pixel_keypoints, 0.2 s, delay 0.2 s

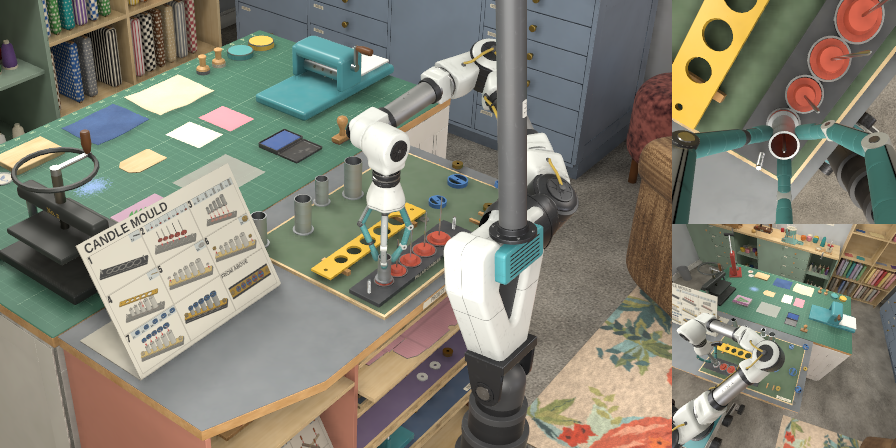R 108 80 2298, 1 84 55, 81 31 -49, 24, tips 0 -19 198, 17 9 199, -15 9 199. Base. Camera 2275, 1 -83 -55

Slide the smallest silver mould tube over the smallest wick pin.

R548485501538547501557559500t500499500i501501500m499501500 B500500500
